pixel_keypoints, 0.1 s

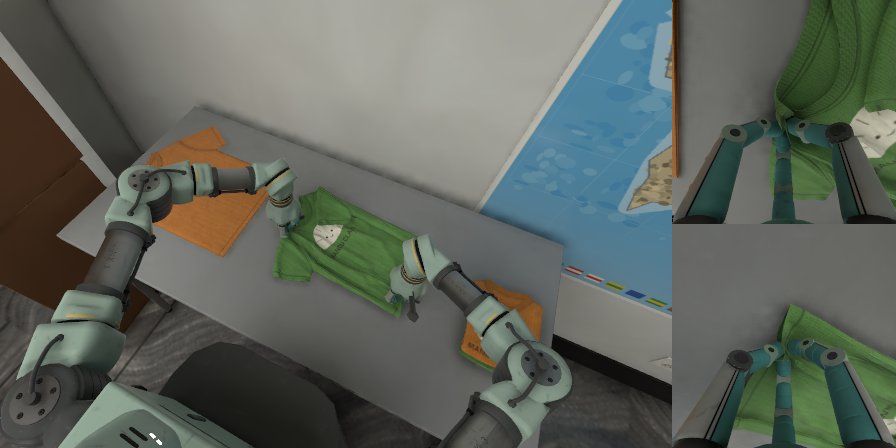R 172 191 916, -3 53 85, -84 -47 26, 6, tips 0 -8 148, 12 6 147, -11 6 147. L -145 15 1021, -2 53 85, 89 -38 26, 1, tips 0 11 144, 6 -5 142, -5 -4 142. Base. Camera 888, 3 -53 -85

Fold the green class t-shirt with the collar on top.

R572579505566609506559604503t500506499i495498499m503498499 L447473502456505503446511501t500483490i483511487m518511487 B500500500
